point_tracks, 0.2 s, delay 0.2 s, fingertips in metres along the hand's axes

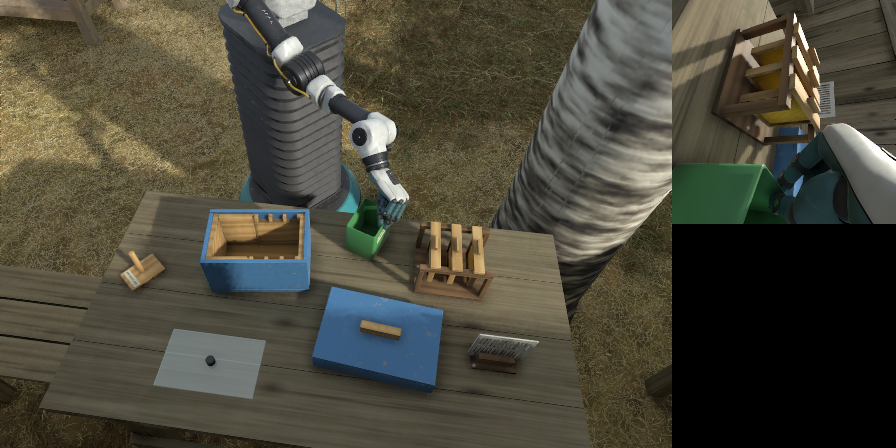R 120 -1 1167, -27 90 35, 84 40 -37, 0, tips 15 41 124, 17 52 126, 7 43 67, -10 40 59, -21 40 54. Base. Camera 1037, 1 -60 -80
0: (398.3, 178.1, 1.125)
1: (379.5, 221.1, 1.171)
2: (386.5, 224.3, 1.164)
3 thumb: (0.015, 0.041, 0.124)
4 index: (0.017, 0.052, 0.126)
5 middle: (0.007, 0.043, 0.067)
6 ring: (-0.010, 0.040, 0.059)
7 little: (-0.021, 0.040, 0.054)
base: (0.000, 0.000, 0.000)

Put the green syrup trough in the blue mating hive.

0: (396.9, 160.8, 1.058)
1: (377.6, 207.5, 1.103)
2: (385.4, 210.7, 1.096)
3 thumb: (0.019, 0.069, 0.111)
4 index: (0.022, 0.025, 0.111)
5 middle: (0.007, 0.043, 0.064)
6 ring: (-0.010, 0.041, 0.057)
7 little: (-0.021, 0.040, 0.052)
